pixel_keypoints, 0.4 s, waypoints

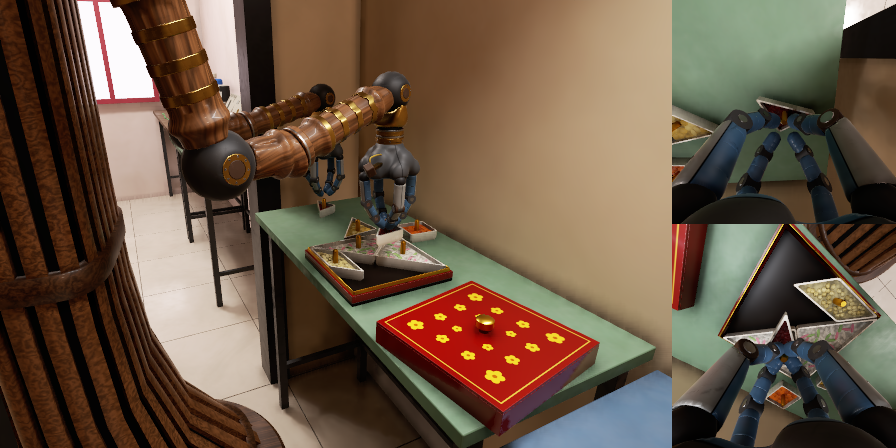R 118 -8 996, 2 93 36, -31 -34 89, 6, tips 0 -12 178, 12 0 179, 0 14 179, -14 0 178. L -40 -110 1392, 1 94 35, -91 -14 39, 22, tips 0 21 178, 21 0 179, 0 -21 179, -21 0 179. Camera 476, 0 -93 -36

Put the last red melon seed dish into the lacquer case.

R530422494533500500527497489t500523484i466500474m500464473r534500475 L486392500483446499492448502t500499501i499500500m500500500r499500500
